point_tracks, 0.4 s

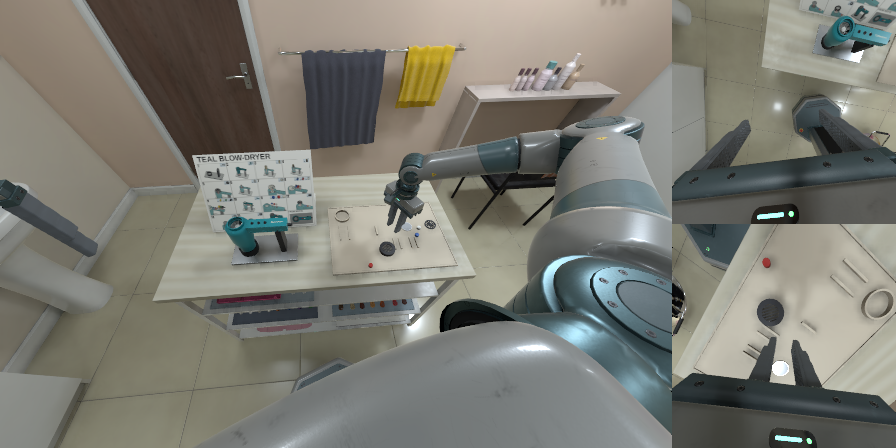R 215 6 831, 0 62 79, -54 -66 52, 29. L -466 59 345, 0 62 79, 91 -32 25, 128. Base. Head -24 52. Camera 1584, 0 -62 -79
0: (400.6, 202.3, 0.736)
1: (397.5, 229.1, 0.818)
2: (388.6, 220.3, 0.843)
10: (-82.2, 209.9, 0.250)
11: (89.4, 244.9, 0.363)
12: (-31.1, 279.9, 0.326)
base: (0.000, 0.000, 0.000)
head: (-0.416, 0.905)

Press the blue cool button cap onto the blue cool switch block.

0: (426.4, 206.3, 0.766)
1: (421.3, 231.4, 0.849)
2: (411.2, 223.4, 0.872)
10: (-81.9, 209.8, 0.250)
11: (89.6, 244.9, 0.363)
12: (-31.0, 279.8, 0.326)
